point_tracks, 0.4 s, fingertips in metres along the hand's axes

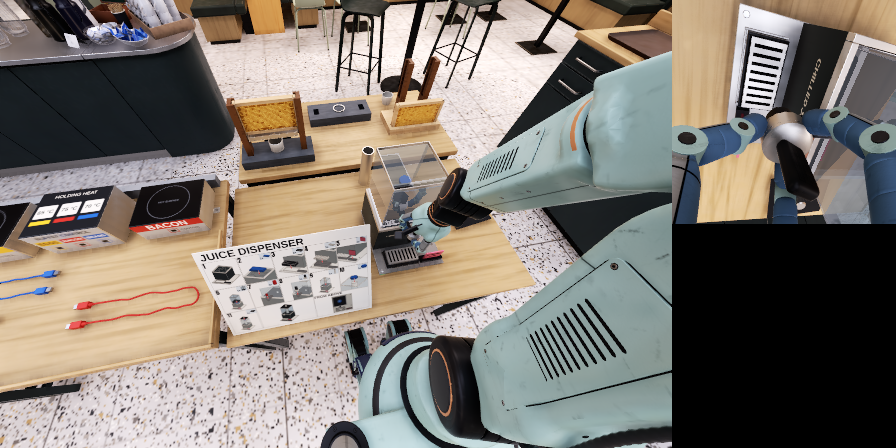R 221 28 627, -3 32 95, 10 -94 32, 32, tips 0 -22 147, 23 11 147, -21 13 146. Base. Camera 739, 0 -51 -86
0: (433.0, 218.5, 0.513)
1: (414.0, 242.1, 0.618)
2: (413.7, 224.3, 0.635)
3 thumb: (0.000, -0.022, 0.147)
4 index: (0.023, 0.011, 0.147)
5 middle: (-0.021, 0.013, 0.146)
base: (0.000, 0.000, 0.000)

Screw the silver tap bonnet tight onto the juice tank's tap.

0: (433.4, 218.5, 0.512)
1: (410.0, 237.6, 0.621)
2: (417.8, 228.5, 0.631)
3 thumb: (0.000, -0.006, 0.139)
4 index: (0.001, 0.002, 0.136)
5 middle: (-0.004, 0.002, 0.138)
